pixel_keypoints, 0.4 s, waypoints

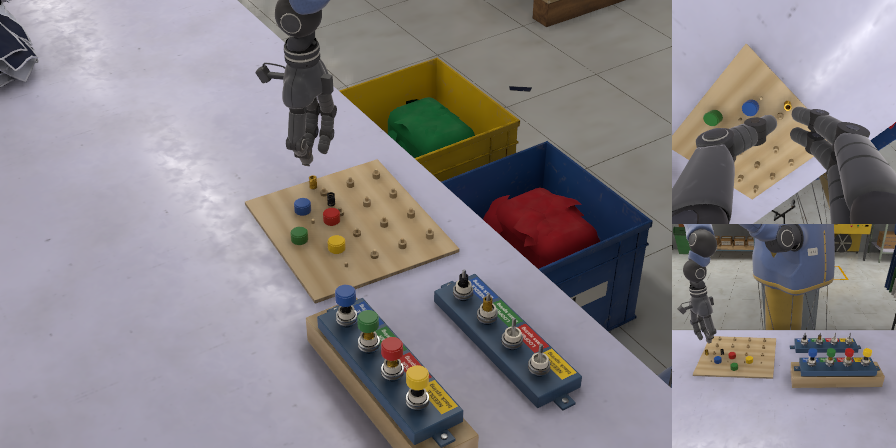R -44 -134 1977, 6 79 61, 37 -59 72, 18, tips 0 -21 177, 15 19 178, -15 20 178. Base. Camera 2124, -4 -78 -62

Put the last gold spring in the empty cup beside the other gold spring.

R470338520470432519478413520t500500500i500499500m500499500 B500500500
